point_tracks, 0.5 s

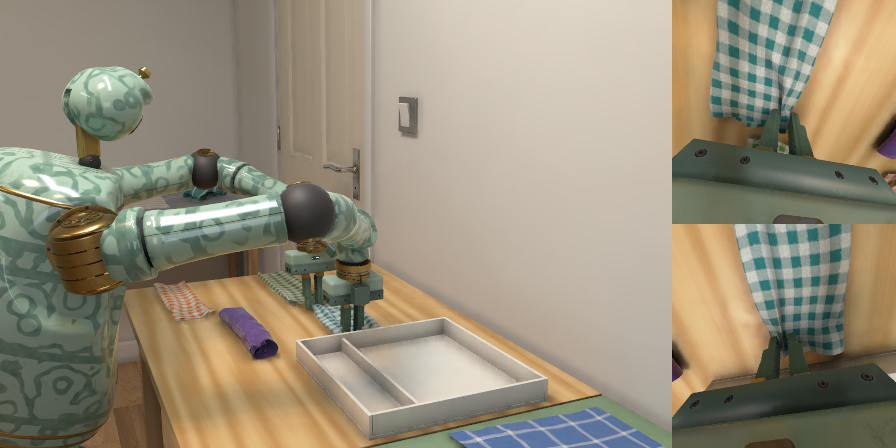R 31 216 1393, -1 97 26, 92 -9 38, 13. L -50 176 1578, 3 99 15, -92 9 -38, 13. Base. Camera 521, -1 -98 -21
0: (351.9, 275.2, 1.362)
1: (343.4, 334.4, 1.387)
2: (358.5, 331.9, 1.399)
10: (310.4, 249.0, 1.560)
11: (305.4, 303.0, 1.572)
12: (319.4, 301.0, 1.585)
base: (0.000, 0.000, 0.000)

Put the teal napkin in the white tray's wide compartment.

0: (352.6, 275.8, 1.363)
1: (344.3, 334.9, 1.387)
2: (357.9, 332.8, 1.399)
10: (310.4, 249.2, 1.560)
11: (306.3, 303.1, 1.573)
12: (318.5, 301.3, 1.584)
